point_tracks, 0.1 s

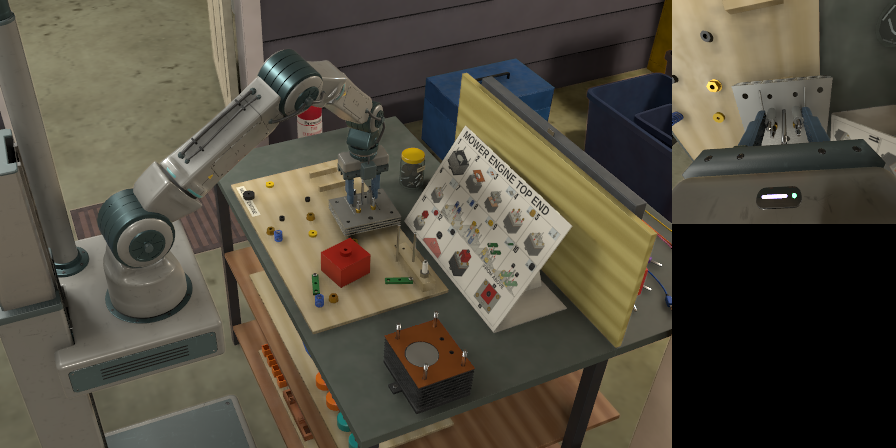R 63 -68 1908, 0 78 62, 94 -21 26, 51. Base. Camera 1926, 0 -78 -62
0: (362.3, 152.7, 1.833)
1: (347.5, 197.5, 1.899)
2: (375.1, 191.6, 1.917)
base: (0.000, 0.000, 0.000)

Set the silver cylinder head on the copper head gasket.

0: (362.4, 150.4, 1.828)
1: (349.5, 194.9, 1.895)
2: (373.2, 189.8, 1.911)
